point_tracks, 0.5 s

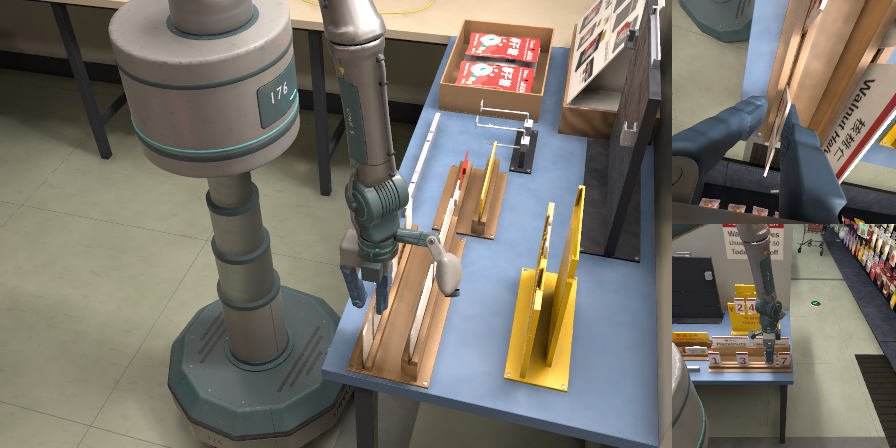R 74 139 1271, 5 74 67, 95 17 -25, 22. Base. Camera 1044, -4 -74 -67
0: (376.4, 253.7, 1.190)
1: (365.5, 299.9, 1.276)
2: (388.6, 304.5, 1.266)
base: (0.000, 0.000, 0.000)

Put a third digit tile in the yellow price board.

0: (376.4, 254.0, 1.190)
1: (371.5, 301.3, 1.273)
2: (382.5, 303.5, 1.268)
